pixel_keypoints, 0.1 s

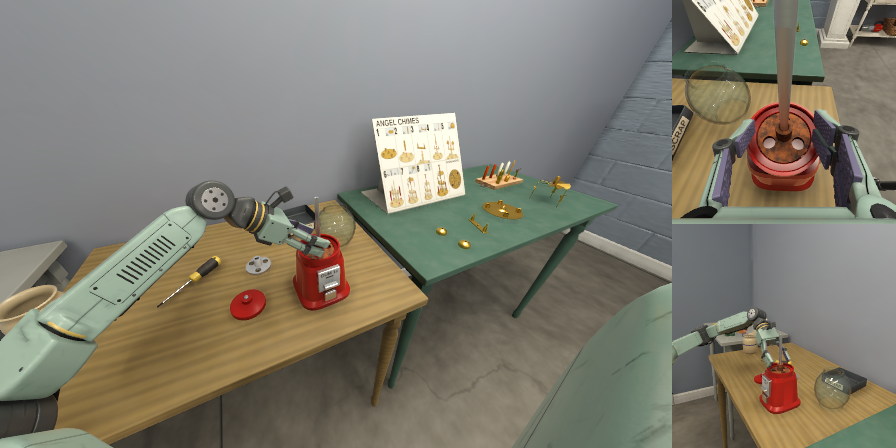R -56 35 564, 70 31 64, 46 48 -74, 73. Base. Camera 521, 0 -84 -55

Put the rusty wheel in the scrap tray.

R439501516475513497485533534 B500500500
